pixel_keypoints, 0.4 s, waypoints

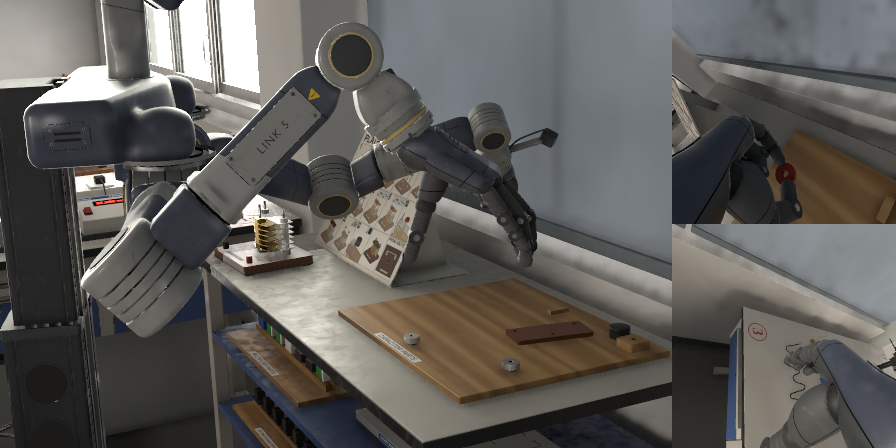R 137 29 1076, 5 97 24, 99 -1 -14, 96, tips 15 -12 123, 21 106 124, 4 106 125, -13 107 122, -28 104 102. L 331 1 1938, 17 96 22, -12 24 -96, 10, tips 18 -29 107, 18 -63 108, 7 -45 63, -10 -42 56, -22 -42 50. Base. Camera 651, -5 -97 -24

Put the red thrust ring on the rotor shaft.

R624369500571539500682537500t500500500 L663406500672500502672496498t499497497i501506497m500500500r500500501l500500500 B437481613
